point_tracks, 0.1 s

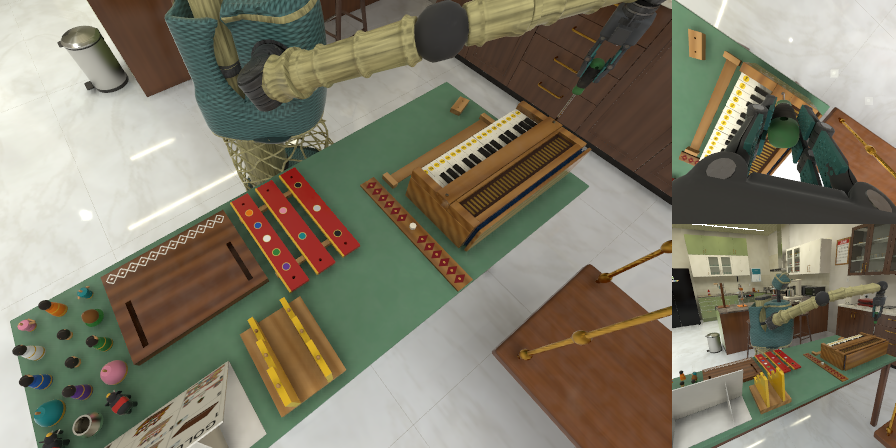R 695 -417 878, 1 49 87, 79 53 -31, 30. Base. Camera 890, -1 -49 -87
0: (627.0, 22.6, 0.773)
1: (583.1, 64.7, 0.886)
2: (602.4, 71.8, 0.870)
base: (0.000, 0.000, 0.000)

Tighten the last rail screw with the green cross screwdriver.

0: (626.0, 22.0, 0.773)
1: (587.9, 67.3, 0.879)
2: (595.7, 68.1, 0.877)
